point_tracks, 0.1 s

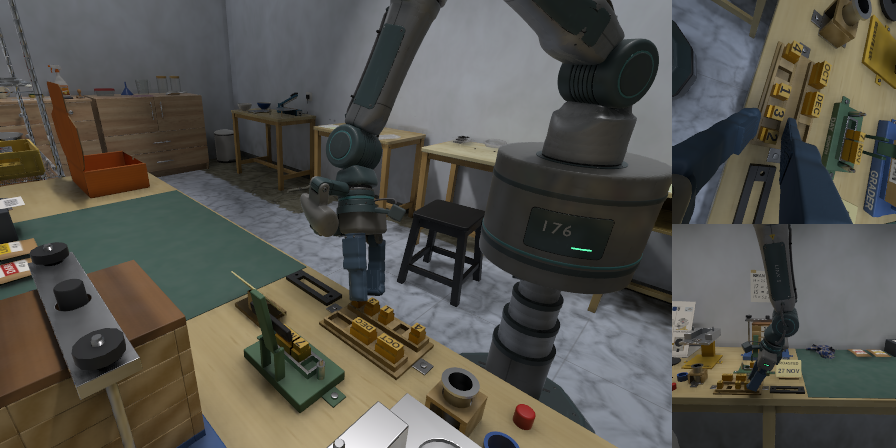R 41 117 608, 4 99 -10, -66 -5 -75, 31. Base. Camera 1157, 3 -92 -40
0: (356.3, 221.5, 0.620)
1: (368.3, 291.1, 0.626)
2: (349.9, 293.8, 0.589)
base: (0.000, 0.000, 0.000)

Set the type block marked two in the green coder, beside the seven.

0: (356.3, 225.7, 0.624)
1: (368.2, 294.9, 0.630)
2: (349.9, 297.8, 0.592)
